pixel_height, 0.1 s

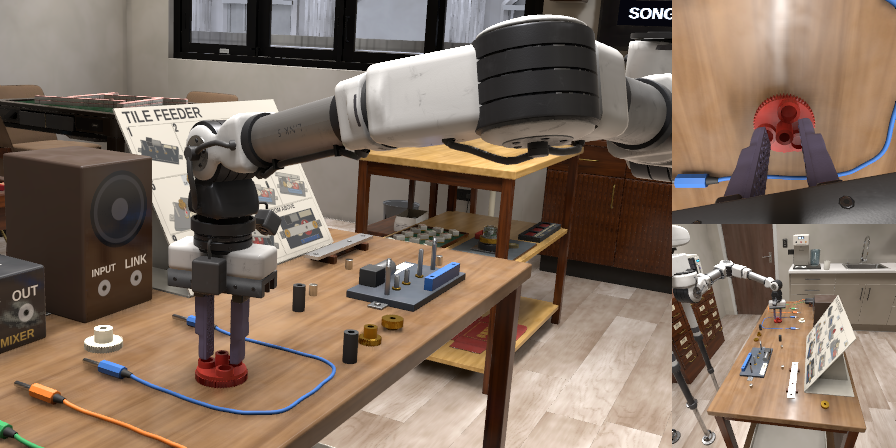R -112 338 839, 1 100 0, 96 -1 -29, 27. Base. Camera 373, 1 22 98, 100 -5 0

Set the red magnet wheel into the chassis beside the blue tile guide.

R221350032500500500500 B500500500
